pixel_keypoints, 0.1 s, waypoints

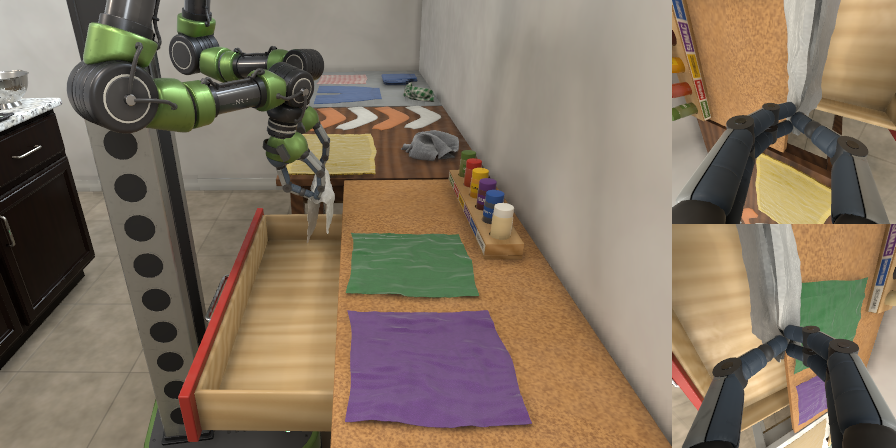R -51 -66 1067, 46 80 39, 89 -40 -24, 0, tips 0 -5 143, 12 9 145, -12 9 145. L -34 -160 1239, 46 80 39, -89 40 24, 0, tips 0 17 144, 12 4 145, -12 4 145. Base. Camera 1369, -2 -89 -45

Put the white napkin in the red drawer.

R432392500456466500464460500t500505498i500496499m500496498 L449351501467417502477411501t500495499i500504498m500504499 B501500500
